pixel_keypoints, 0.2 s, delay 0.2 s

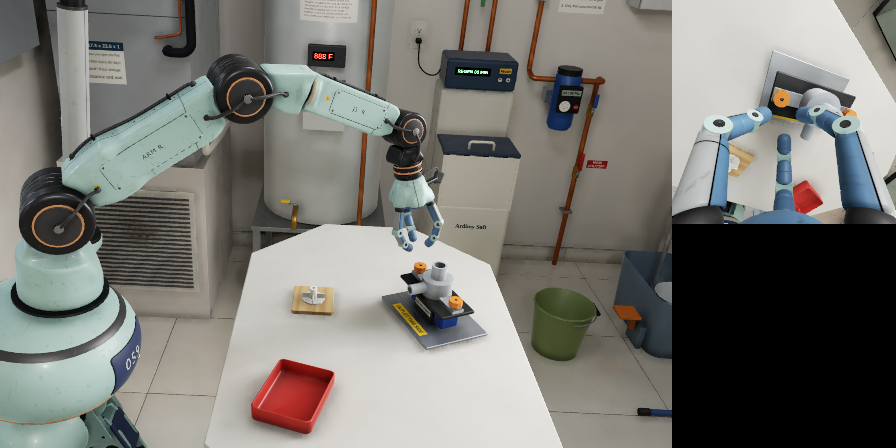R 174 35 1389, 16 91 39, 19 36 -91, 33, tips 0 -25 147, 21 12 147, -21 13 147. Base. Camera 807, 5 -89 -45

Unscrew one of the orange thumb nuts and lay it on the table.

R585453515586526509584539509t500500500i500500500m500500500 B500500500
